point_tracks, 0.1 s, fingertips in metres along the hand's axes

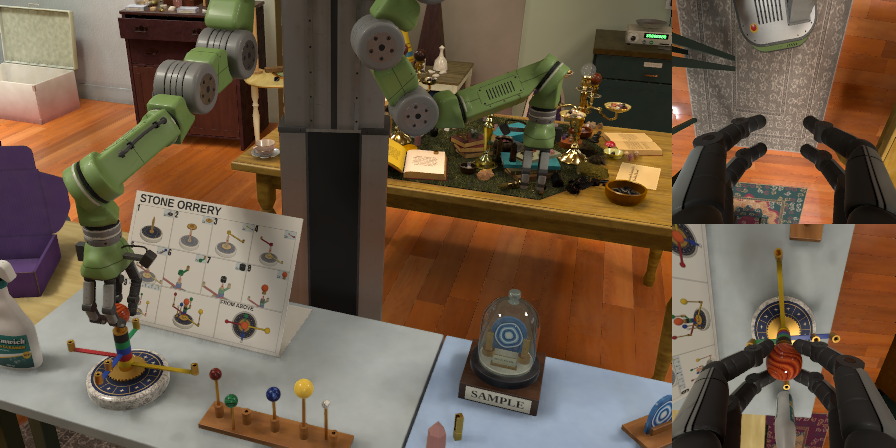R -384 157 1193, 0 89 45, -24 44 -87, 19, tips 19 -17 146, 18 18 146, -18 17 145, -18 -16 145. L 466 -104 1617, 0 89 46, 26 -44 86, 40, tips 18 28 147, 18 -28 147, -18 -28 147, -18 28 146. Base. Camera 847, 0 -89 -46
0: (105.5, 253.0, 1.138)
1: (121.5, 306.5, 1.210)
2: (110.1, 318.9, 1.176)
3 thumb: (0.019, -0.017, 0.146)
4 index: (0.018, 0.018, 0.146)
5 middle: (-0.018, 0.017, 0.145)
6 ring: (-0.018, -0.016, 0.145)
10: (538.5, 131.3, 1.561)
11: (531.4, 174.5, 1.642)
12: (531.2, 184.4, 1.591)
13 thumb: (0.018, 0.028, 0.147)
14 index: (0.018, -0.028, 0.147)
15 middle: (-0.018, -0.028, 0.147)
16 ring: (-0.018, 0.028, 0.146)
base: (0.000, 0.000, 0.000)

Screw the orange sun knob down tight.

0: (105.9, 252.2, 1.138)
1: (120.1, 307.8, 1.203)
2: (112.4, 316.0, 1.181)
3 thumb: (0.019, -0.013, 0.144)
4 index: (0.018, 0.011, 0.144)
5 middle: (-0.018, 0.010, 0.143)
6 ring: (-0.018, -0.010, 0.143)
10: (538.2, 131.4, 1.559)
11: (531.2, 174.6, 1.640)
12: (531.0, 184.5, 1.588)
14 index: (0.018, -0.028, 0.146)
15 middle: (-0.018, -0.028, 0.146)
